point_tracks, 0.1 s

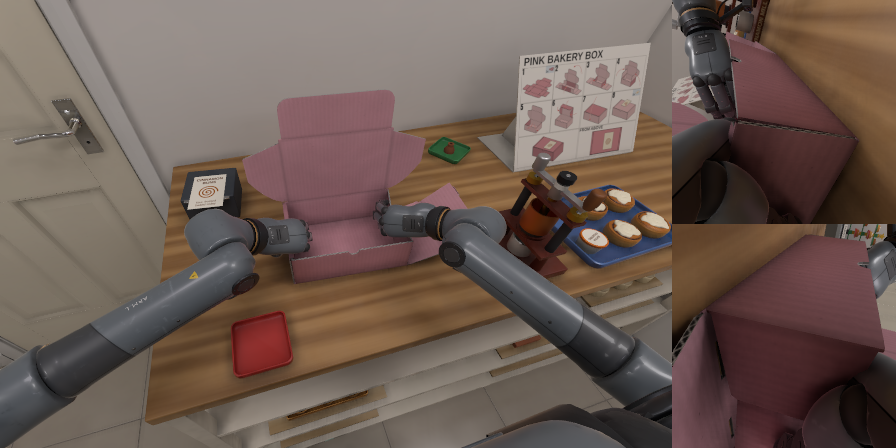R 121 -20 718, -12 -29 95, -99 9 -9, 0, tips 10 39 122, 24 53 124, 6 52 125, -13 52 122. L -95 49 682, -7 15 99, -98 17 -9, 5, tips 15 -33 123, 24 -54 124, 6 -54 124, -13 -55 121. Base. Head -17 47. Camera 1420, 0 -68 -73
0: (404.9, 231.0, 0.604)
1: (391.9, 214.0, 0.719)
2: (383.4, 214.8, 0.717)
3: (0.010, 0.039, 0.122)
4: (0.024, 0.053, 0.124)
5: (0.006, 0.052, 0.125)
6: (-0.013, 0.052, 0.122)
10: (286.8, 240.3, 0.564)
11: (285.8, 246.2, 0.681)
12: (297.1, 244.3, 0.683)
13: (0.015, -0.033, 0.123)
14: (0.024, -0.054, 0.124)
15: (0.006, -0.054, 0.124)
16: (-0.013, -0.055, 0.121)
base: (0.000, 0.000, 0.000)
head: (-0.290, 0.824)

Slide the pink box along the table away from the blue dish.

0: (404.2, 234.4, 0.613)
1: (391.4, 216.9, 0.728)
2: (383.0, 217.7, 0.726)
3: (0.018, 0.066, 0.110)
4: (0.023, 0.039, 0.117)
5: (0.006, 0.042, 0.120)
6: (-0.013, 0.047, 0.119)
10: (287.1, 245.7, 0.576)
11: (287.3, 250.0, 0.693)
12: (296.3, 248.5, 0.695)
13: (0.016, -0.034, 0.123)
14: (0.024, -0.054, 0.123)
head: (-0.289, 0.824)
